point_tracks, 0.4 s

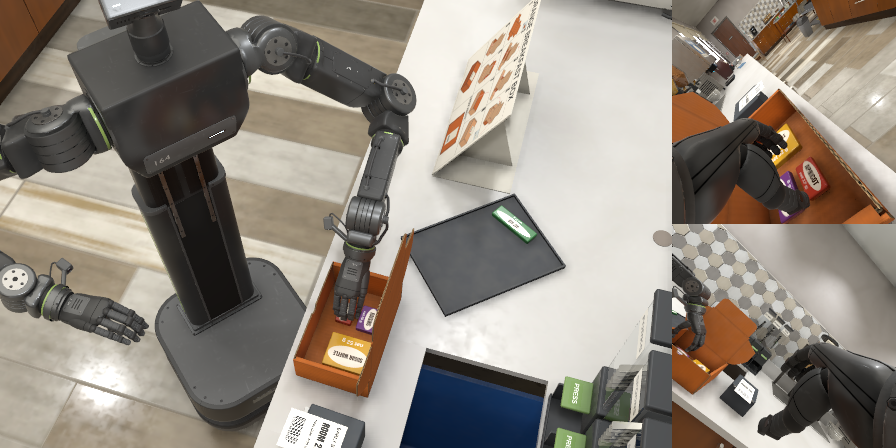R -364 185 1307, 64 58 50, 71 -19 -68, 62, tips 13 2 105, 18 76 105, 4 77 105, -10 77 102, -23 78 91. L 22 157 1541, 3 57 82, 31 -79 53, 59, tips 13 -4 104, 18 -75 105, 3 -75 106, -10 -75 102, -22 -73 92. Base. Camera 2323, -3 -56 -83
0: (73.7, 291.4, 1.246)
1: (117.4, 329.9, 1.335)
2: (141.3, 325.7, 1.279)
3: (0.013, 0.002, 0.105)
4: (0.018, 0.076, 0.105)
5: (0.004, 0.077, 0.105)
6: (-0.010, 0.077, 0.102)
7: (-0.023, 0.078, 0.091)
10: (344.0, 268.5, 1.442)
11: (351.0, 282.6, 1.562)
12: (339.5, 314.3, 1.520)
13: (0.013, -0.004, 0.104)
14: (0.018, -0.075, 0.105)
15: (0.003, -0.075, 0.106)
16: (-0.010, -0.075, 0.102)
17: (-0.022, -0.073, 0.092)
base: (0.000, 0.000, 0.000)

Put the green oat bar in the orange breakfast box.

0: (73.7, 291.5, 1.246)
1: (117.5, 329.9, 1.335)
2: (141.3, 325.8, 1.279)
6: (-0.010, 0.078, 0.102)
10: (358.8, 223.9, 1.437)
11: (360.2, 241.0, 1.558)
12: (357.5, 272.9, 1.513)
14: (0.018, -0.074, 0.105)
17: (-0.023, -0.077, 0.091)
